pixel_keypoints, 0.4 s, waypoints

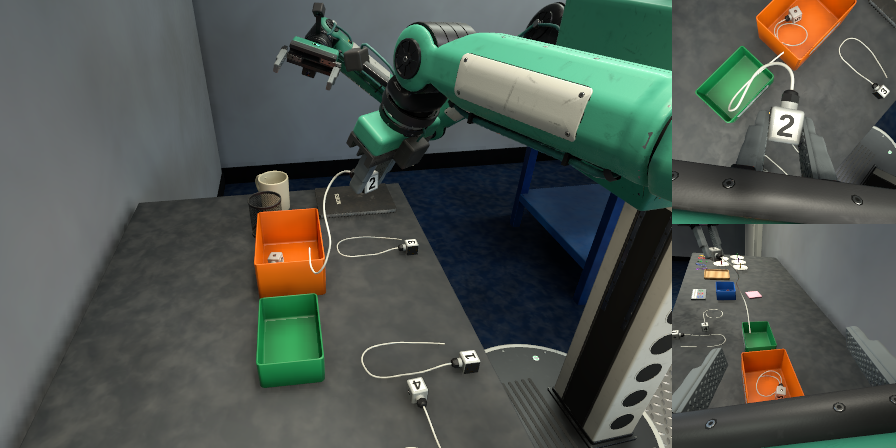R -72 -329 988, -18 69 -70, -95 -30 -5, 110. L 45 -64 643, -30 55 78, 76 -36 55, 26. Camera 636, -2 -84 -54

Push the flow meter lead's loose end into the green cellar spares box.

R478242500495291500439263500 L547338492515430475506438493
